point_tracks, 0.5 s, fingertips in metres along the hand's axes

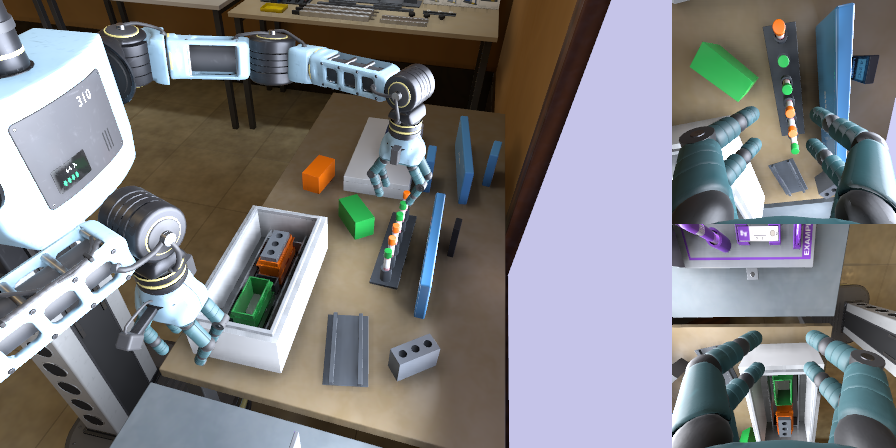R -208 164 636, 0 74 67, -96 -18 20, 41, tips 19 -29 131, 19 29 131, -19 29 131, -19 -29 131. L 126 -69 928, 0 75 66, 90 29 -32, 48, tips 19 32 130, 19 -32 131, -19 -32 131, -19 32 131. Base. Camera 735, 0 -75 -66
0: (165.3, 283.8, 0.556)
1: (206.4, 345.0, 0.630)
2: (167.0, 334.9, 0.642)
3 thumb: (0.019, -0.029, 0.131)
4 index: (0.019, 0.029, 0.131)
5 middle: (-0.019, 0.029, 0.131)
6 ring: (-0.019, -0.029, 0.131)
10: (402.6, 137.9, 0.848)
11: (412.5, 193.5, 0.917)
12: (381.3, 184.7, 0.939)
13 thumb: (0.019, 0.032, 0.130)
14 index: (0.019, -0.032, 0.131)
15 middle: (-0.019, -0.032, 0.131)
16 ring: (-0.019, 0.032, 0.131)
base: (0.000, 0.000, 0.000)

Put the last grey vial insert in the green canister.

0: (165.3, 284.1, 0.556)
1: (206.3, 345.3, 0.630)
2: (166.9, 335.2, 0.642)
10: (402.6, 138.0, 0.847)
11: (412.7, 193.7, 0.916)
12: (381.1, 184.8, 0.938)
15 middle: (-0.019, -0.033, 0.131)
16 ring: (-0.019, 0.033, 0.131)
base: (0.003, 0.031, -0.122)
